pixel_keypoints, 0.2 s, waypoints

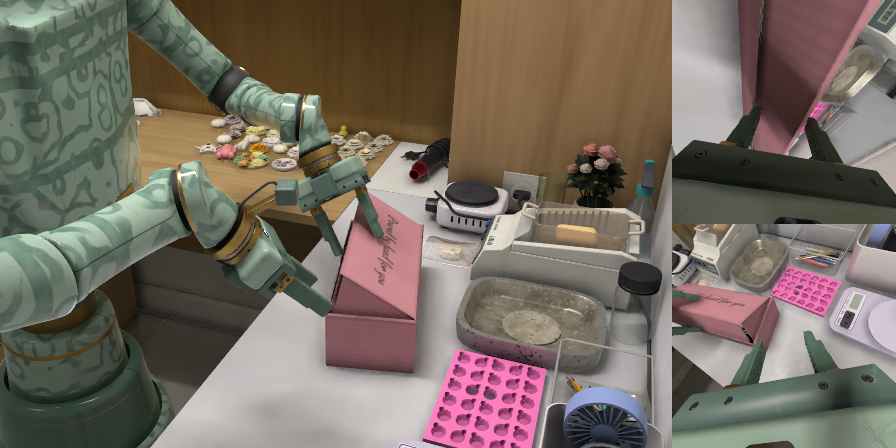R -28 84 895, 66 53 53, 32 44 -84, 54. L 33 24 1128, 42 91 2, 86 -39 -33, 62. Camera 684, 0 -88 -47

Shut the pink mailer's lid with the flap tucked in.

R407525500468577500485623500 L497411495541511503495529497
